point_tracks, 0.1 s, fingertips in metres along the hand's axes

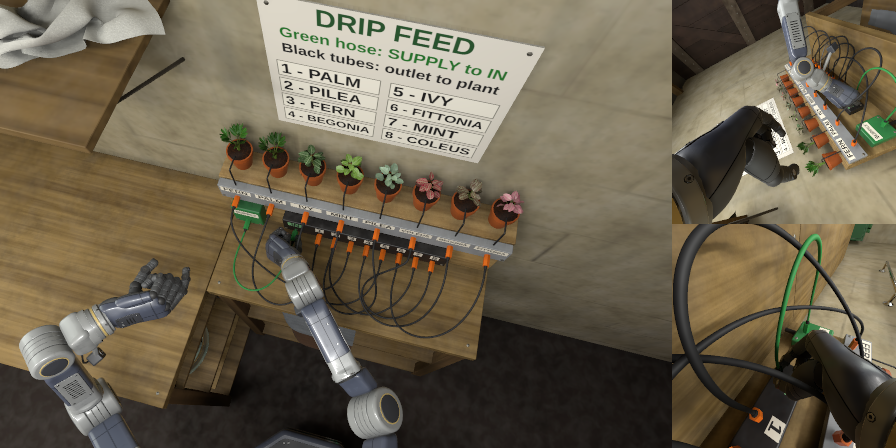R -114 36 1214, 30 -50 81, -95 -16 26, 1, tips 16 35 124, 19 57 126, 7 44 70, -9 40 62, -21 40 56. L -323 88 894, 23 -77 59, -97 -22 9, 32, tips 15 -14 124, 15 -79 125, 6 -44 74, -10 -40 66, -22 -39 60. Base. Camera 1985, 1 -38 -93
0: (272.8, 262.5, 1.116)
1: (295.4, 237.3, 1.211)
2: (288.0, 236.0, 1.217)
3 thumb: (0.016, 0.035, 0.124)
4 index: (0.019, 0.057, 0.126)
5 middle: (0.007, 0.044, 0.070)
6 ring: (-0.009, 0.040, 0.062)
7 little: (-0.021, 0.040, 0.056)
10: (137.8, 324.4, 0.823)
11: (155.4, 265.4, 0.897)
12: (180.8, 271.7, 0.892)
13 thumb: (0.015, -0.014, 0.124)
14 index: (0.015, -0.079, 0.125)
15 middle: (0.006, -0.044, 0.074)
16 ring: (-0.010, -0.040, 0.066)
17 little: (-0.022, -0.039, 0.060)
base: (0.000, 0.000, 0.000)

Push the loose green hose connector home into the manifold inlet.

0: (272.4, 262.8, 1.116)
1: (294.8, 237.5, 1.211)
2: (287.8, 236.2, 1.216)
3 thumb: (0.017, 0.052, 0.118)
4 index: (0.019, 0.036, 0.118)
5 middle: (0.007, 0.044, 0.067)
6 ring: (-0.010, 0.040, 0.059)
7 little: (-0.020, 0.039, 0.055)
10: (137.6, 324.4, 0.823)
11: (155.2, 265.4, 0.897)
12: (180.5, 271.7, 0.892)
17 little: (-0.021, -0.039, 0.059)
